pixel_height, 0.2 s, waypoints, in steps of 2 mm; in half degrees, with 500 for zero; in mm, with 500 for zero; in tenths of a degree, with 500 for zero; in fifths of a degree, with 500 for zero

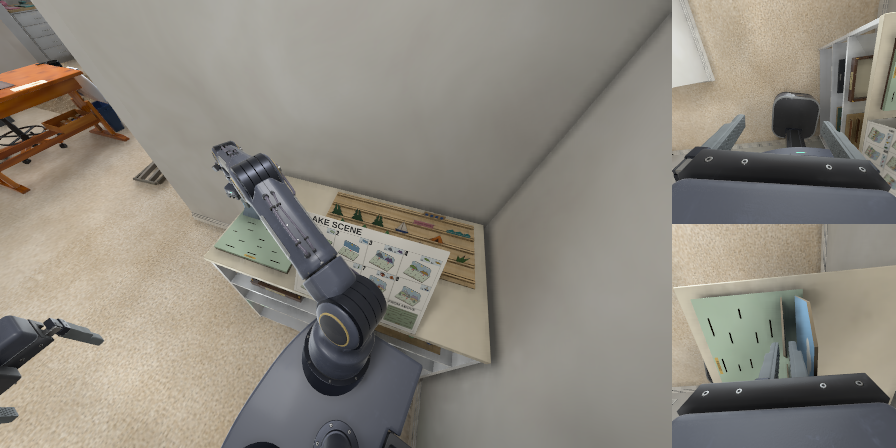R -346 647 617, 0 100 0, 34 0 94, 13. L -458 436 34, 0 100 0, 53 0 85, 110. Base. Head -58 52. Camera 1589, 0 79 62, 100 0 0

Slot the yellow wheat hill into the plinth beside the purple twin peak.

R247200474 L052373576500500500500
